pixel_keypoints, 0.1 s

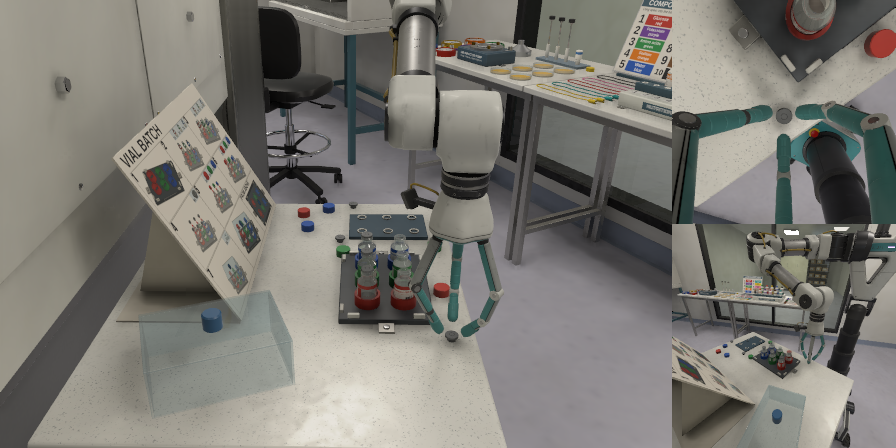R 165 140 847, 1 90 44, 94 -16 29, 28, tips 0 -20 200, 17 10 200, -18 10 200. Base. Camera 536, -1 -89 -45

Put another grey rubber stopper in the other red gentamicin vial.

R620550509598664508630653509t500500500i500500500m500500500 B500500500
